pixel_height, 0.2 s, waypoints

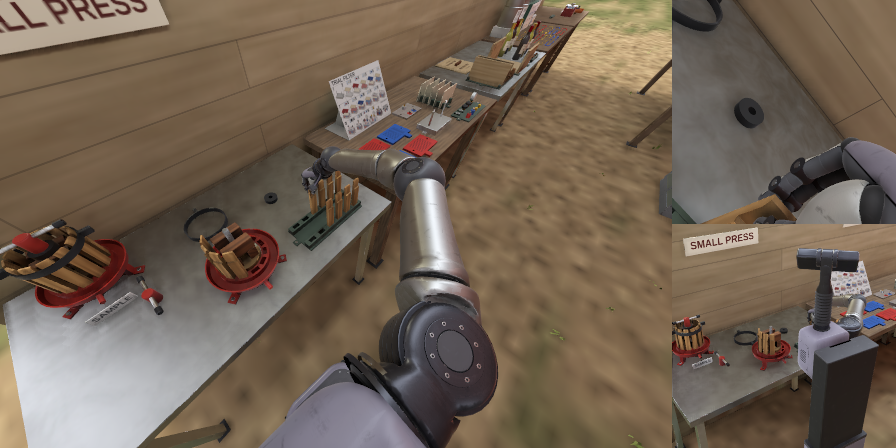R -90 567 594, 0 100 0, -74 0 68, 4, tips 13 31 104, 20 47 105, 5 48 105, -8 34 53. Base. Head -40 52. Camera 711, 0 79 61, 100 0 0

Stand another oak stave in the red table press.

R310189146500500500496t501512496i499494498m500494498r500500498 B500500500 E503501
